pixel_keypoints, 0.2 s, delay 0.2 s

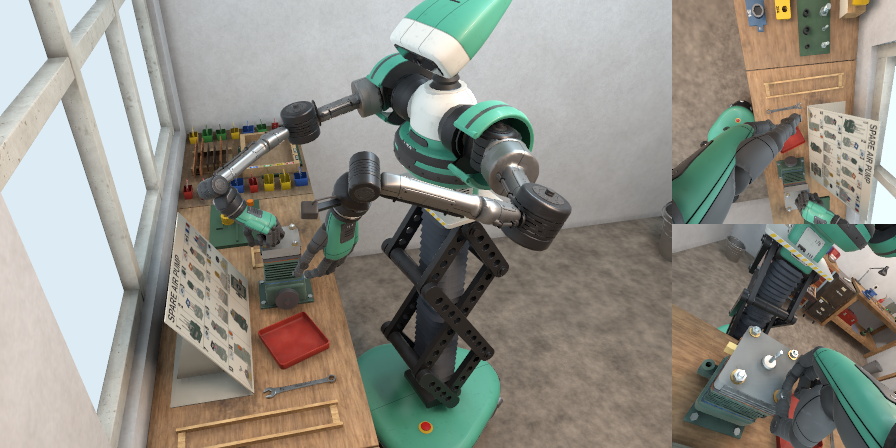R -182 59 1467, 5 82 56, 100 -6 1, 4, tips 17 33 107, 18 60 109, 6 44 74, -10 40 66, -21 39 59. L -59 30 1043, -62 0 78, -27 -94 -22, 10, tips 69 -88 87, 29 -109 120, 5 -116 127, -18 -110 121, -41 -93 104. Base. Camera 1057, -4 -83 -56

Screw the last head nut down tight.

R423475501426532502432533499t501506496i501492495m500500497r500500497l500500497 L508525500465513501470532500t499501500i500500500m500500500r500500500l500500500 B500500500
